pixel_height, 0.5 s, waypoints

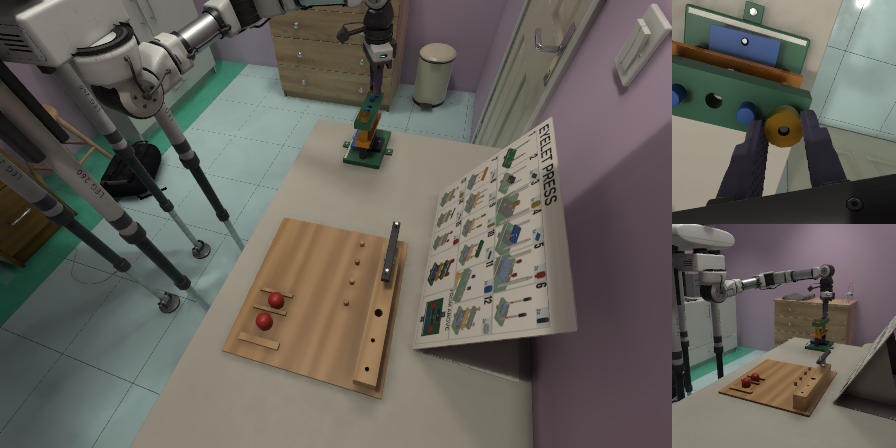R 86 468 801, 1 100 0, -18 0 98, 27. Base. Camera 639, -4 81 59, 100 5 0

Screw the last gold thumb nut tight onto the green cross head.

R374086170500524500510
